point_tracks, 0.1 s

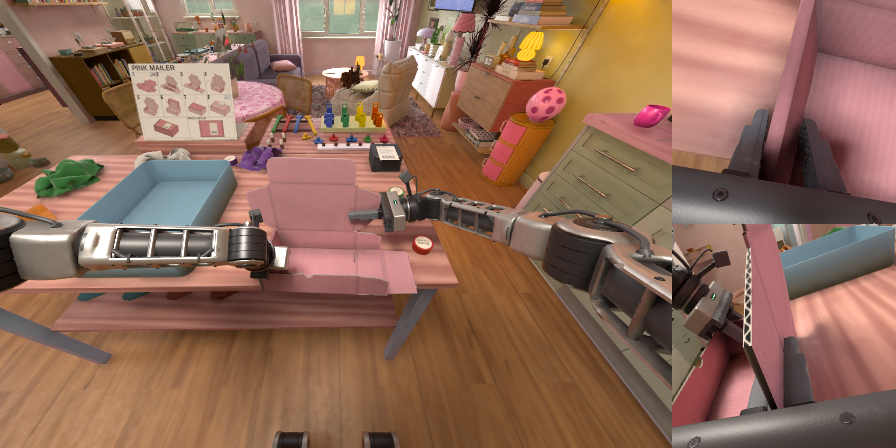R 44 -25 576, -99 9 9, 1 -63 77, 3. L -167 102 576, -8 30 95, 99 8 6, 28. Base. Head 0 45. Camera 1318, 0 -71 -71
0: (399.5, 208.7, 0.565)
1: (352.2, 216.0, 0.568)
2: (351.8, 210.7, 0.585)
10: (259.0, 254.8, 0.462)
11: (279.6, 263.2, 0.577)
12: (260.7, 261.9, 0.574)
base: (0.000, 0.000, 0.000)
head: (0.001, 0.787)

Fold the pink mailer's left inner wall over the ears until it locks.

0: (397.4, 212.7, 0.572)
1: (350.9, 220.8, 0.573)
2: (350.4, 216.2, 0.589)
10: (261.0, 253.9, 0.470)
11: (276.1, 263.7, 0.585)
12: (260.4, 262.4, 0.580)
head: (0.002, 0.787)
